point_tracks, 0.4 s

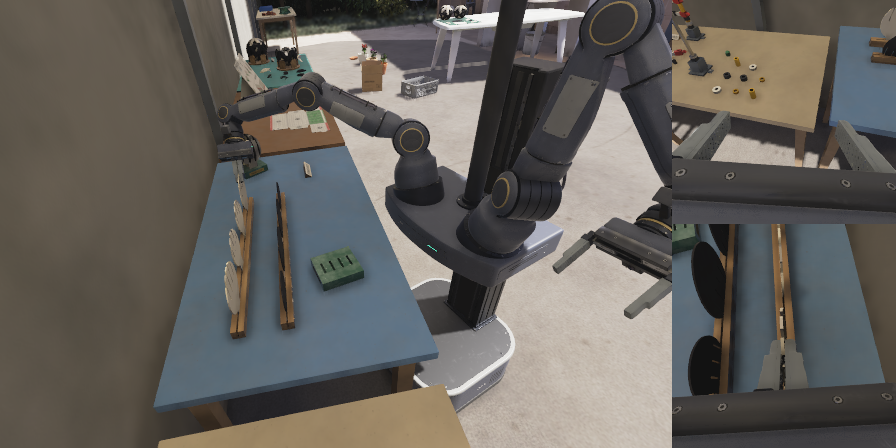R -327 -153 1135, 16 99 -7, -98 15 -9, 2. L 425 102 551, -76 65 2, -36 -44 82, 110. Base. Camera 694, -7 -79 -61
0: (233.9, 143.8, 1.143)
1: (242.0, 177.6, 1.136)
2: (235.4, 178.5, 1.134)
10: (649.1, 237.6, 0.549)
11: (556.9, 263.5, 0.605)
12: (635.7, 310.9, 0.498)
base: (0.000, 0.000, 0.000)

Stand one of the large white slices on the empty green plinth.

0: (231.5, 134.4, 1.123)
1: (239.5, 168.7, 1.116)
2: (233.4, 169.6, 1.114)
10: (649.2, 237.6, 0.549)
11: (557.0, 263.4, 0.605)
12: (635.7, 310.9, 0.498)
